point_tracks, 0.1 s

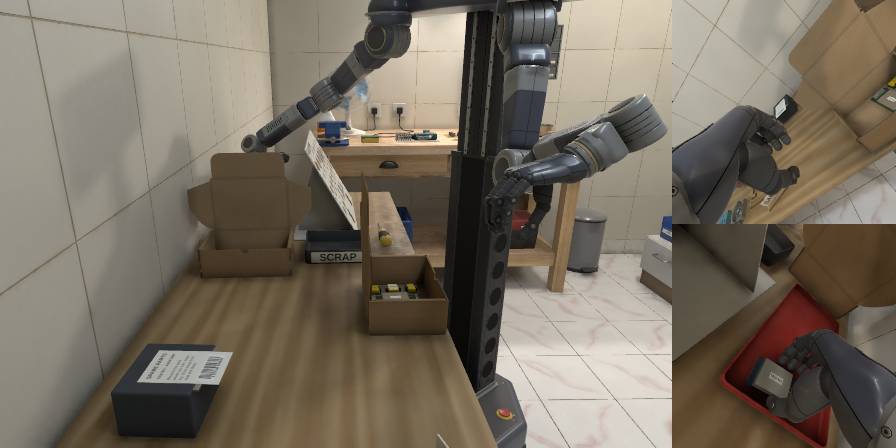R -242 -32 1559, 2 95 30, 15 29 -94, 47, tips 15 16 124, 21 77 125, 4 78 125, -13 79 122, -27 81 109. L 276 7 754, -31 94 16, 95 31 4, 31, tips 15 -24 124, 21 -70 125, 4 -70 125, -13 -70 122, -28 -73 109. Base. Camera 1289, -1 -95 -32
0: (259.1, 177.5, 1.523)
1: (261.4, 210.6, 1.590)
2: (261.4, 216.2, 1.527)
3: (0.015, 0.016, 0.124)
4: (0.021, 0.077, 0.125)
5: (0.004, 0.078, 0.125)
6: (-0.013, 0.079, 0.122)
7: (-0.027, 0.081, 0.109)
10: (536.8, 154.9, 0.735)
11: (523.5, 232.3, 0.755)
12: (493.6, 222.5, 0.753)
13: (0.015, -0.024, 0.124)
14: (0.021, -0.070, 0.125)
15: (0.004, -0.070, 0.125)
16: (-0.013, -0.070, 0.122)
17: (-0.028, -0.073, 0.109)
base: (0.000, 0.000, 0.000)

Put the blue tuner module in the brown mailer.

0: (259.1, 177.7, 1.523)
1: (261.4, 211.2, 1.586)
2: (261.5, 216.0, 1.532)
3: (0.015, 0.024, 0.124)
4: (0.021, 0.069, 0.125)
5: (0.004, 0.070, 0.125)
6: (-0.013, 0.070, 0.122)
7: (-0.027, 0.074, 0.109)
10: (536.6, 155.0, 0.735)
11: (523.3, 232.3, 0.755)
12: (493.3, 222.5, 0.753)
13: (0.015, -0.023, 0.124)
